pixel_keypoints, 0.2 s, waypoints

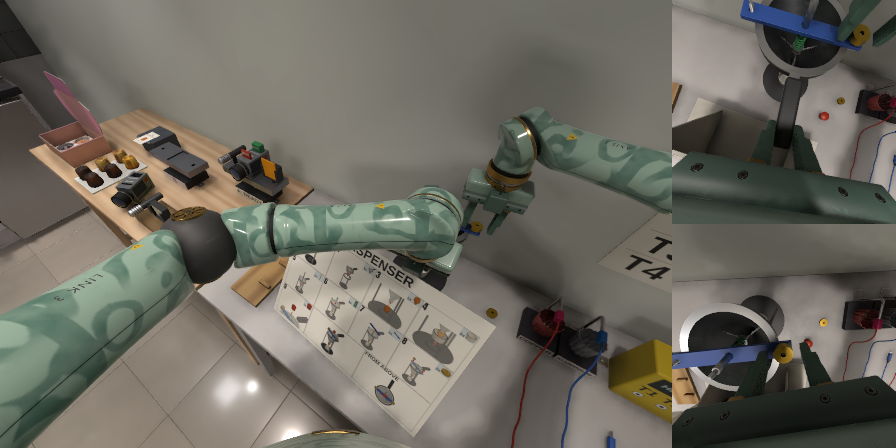R 311 1 596, 1 68 73, 91 30 -29, 43. L 164 75 540, 22 36 90, 85 37 -36, 24. Base. Head 0 47. Camera 1539, 0 -68 -73

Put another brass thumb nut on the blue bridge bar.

R677428460635491465666503467 L585528501591560502572549499 B500500500
